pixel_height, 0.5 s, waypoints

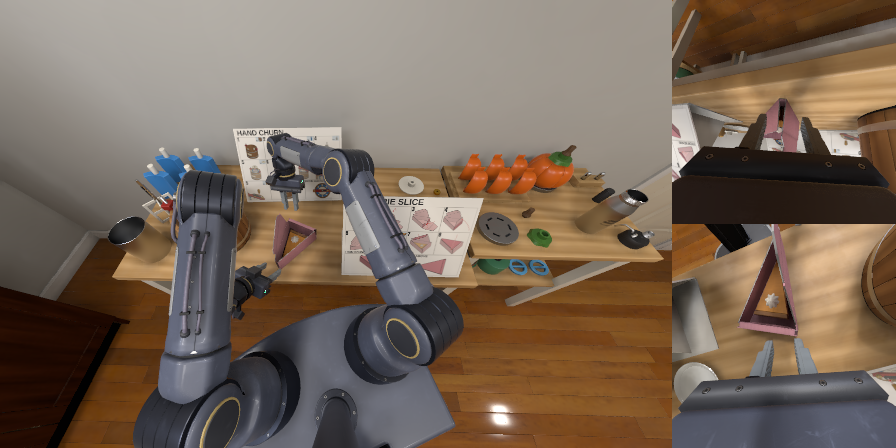R -166 658 518, 2 94 -33, -97 10 22, 29. L -224 727 297, 33 65 68, -91 1 42, 49. Base. Camera 781, 0 83 56, 100 0 0

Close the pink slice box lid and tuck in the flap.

R282205120505488492500 L255263090486469488490
